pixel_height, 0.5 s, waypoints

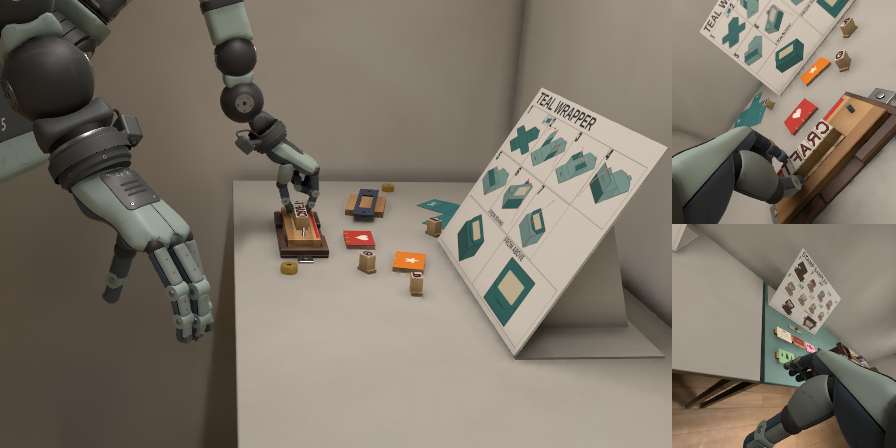R -137 286 630, 0 100 0, 86 0 -52, 81, tips 13 -10 103, 18 89 104, 3 90 105, -11 90 102. L -45 416 1347, 0 100 1, -99 0 -13, 8, tips 13 -25 104, 13 -53 106, 6 -38 53, -9 -36 47. Base. Camera 461, 1 31 95, 100 -4 0

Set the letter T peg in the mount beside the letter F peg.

R155306175 L298202051500500500510t500508500i500492500m500499501r500500502 B500500500
